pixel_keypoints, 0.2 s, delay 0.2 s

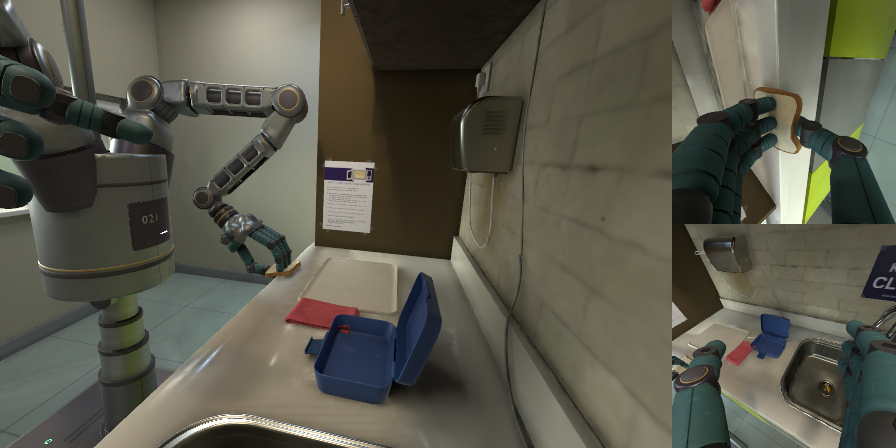R -256 -95 310, 89 32 33, 24 29 -93, 202, tips 0 -119 232, 37 116 235, 0 116 235, -37 116 235. L -211 153 1085, 71 70 0, -67 68 31, 22, tips 0 25 232, 37 -26 235, 0 -25 236, -37 -25 235. Camera 409, 4 -97 -22

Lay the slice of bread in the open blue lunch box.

R117276500293359500166363500 L416527501438566499443557502t500497499i500504499m500505498r500504499
